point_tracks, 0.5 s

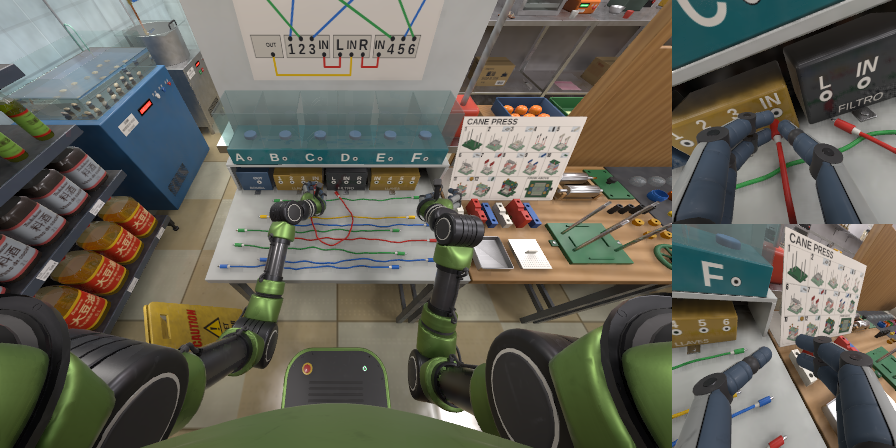R 330 -90 693, 54 -43 72, 83 10 -56, 26, tips 0 -22 145, 12 21 147, -12 21 147. L -72 -135 859, 4 -58 81, 91 36 21, 4, tips 0 2 149, 12 -19 147, -12 -19 149. Base. Head 0 55. Camera 1503, 0 -57 -82
0: (433.1, 208.9, 0.606)
1: (433.8, 193.7, 0.706)
2: (450.0, 194.1, 0.680)
3: (0.000, -0.022, 0.145)
4: (0.012, 0.021, 0.147)
5: (-0.012, 0.021, 0.147)
10: (312.1, 203.7, 0.761)
11: (319.0, 189.0, 0.861)
12: (313.2, 186.6, 0.856)
13: (0.000, 0.002, 0.149)
14: (0.012, -0.019, 0.147)
15: (-0.012, -0.019, 0.149)
base: (0.000, 0.000, 0.000)
head: (-0.002, 0.958)

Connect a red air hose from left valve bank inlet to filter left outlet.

10: (309.4, 203.0, 0.770)
11: (319.1, 187.1, 0.865)
12: (314.2, 185.4, 0.863)
13: (0.000, -0.011, 0.143)
15: (-0.012, 0.002, 0.141)
